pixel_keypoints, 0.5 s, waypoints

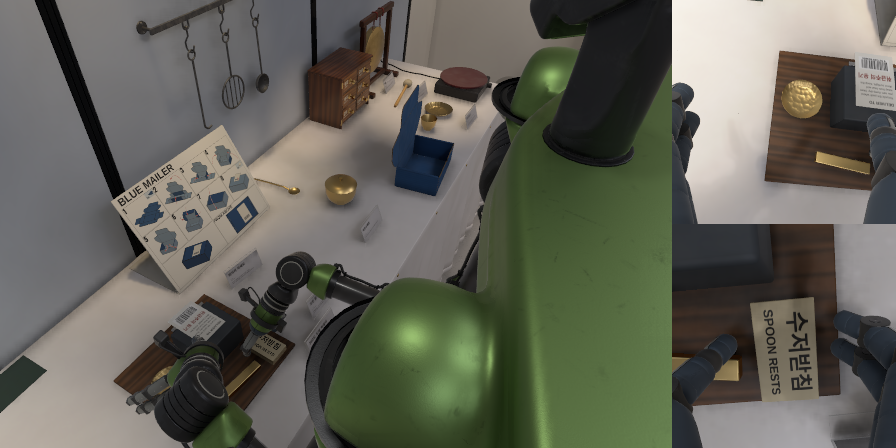R -182 271 1130, -27 60 76, 53 -56 63, 73, tips 0 -46 146, 12 45 147, -12 44 147. L -301 265 855, -63 27 73, 50 -58 64, 126, tips 0 75 146, 12 -74 146, -12 -74 147. Base. Camera 1006, 1 -74 -67

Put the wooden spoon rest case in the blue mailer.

R433640508413692510435654505t500502500i500498500m500498500 L361712500t500500500i500501500m500500501 B500500500
